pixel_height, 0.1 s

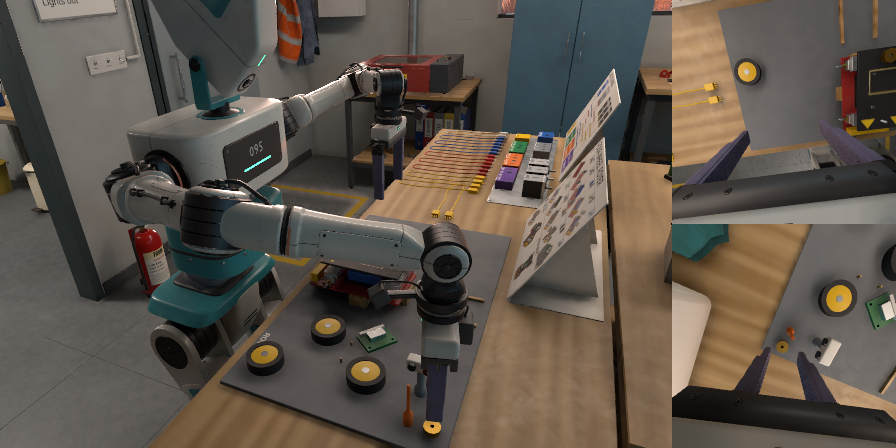R 120 576 523, 0 100 0, 18 0 98, 49. L 113 482 1147, 0 100 0, -44 0 -90, 128. Base. Camera 658, -2 46 89, 100 5 0

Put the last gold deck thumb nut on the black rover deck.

R434410055499500500500 L388183176500500500500 B500500500
